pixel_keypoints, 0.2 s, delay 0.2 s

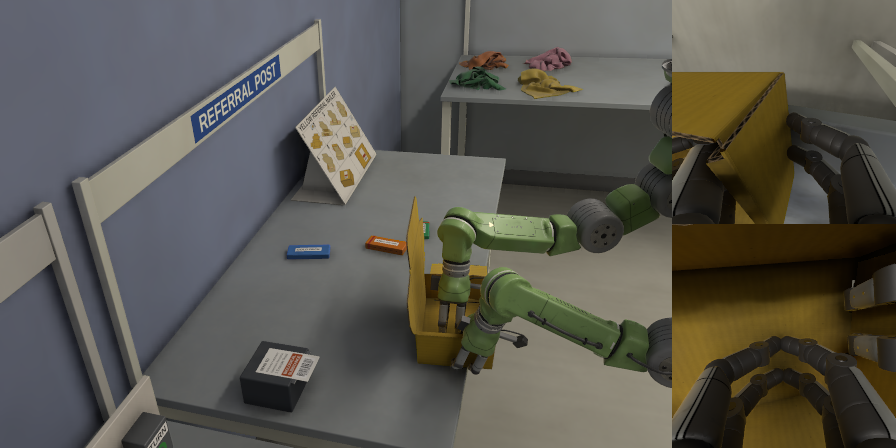R 263 249 1442, -1 95 31, -26 30 -92, 0, tips 18 -9 147, 18 4 146, -18 5 146, -18 -8 147. L 277 293 1360, -17 66 73, -29 68 -68, 8, tips 19 9 144, 18 -15 145, -18 -14 145, -18 11 145. Base. Camera 1763, -6 -87 -49

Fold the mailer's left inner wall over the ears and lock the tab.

R617596506614664506614670506t500505497i500494497m500493496r500509496 L645656500625705502627694498t500498499i500504499m500502499r500496499 B500500500
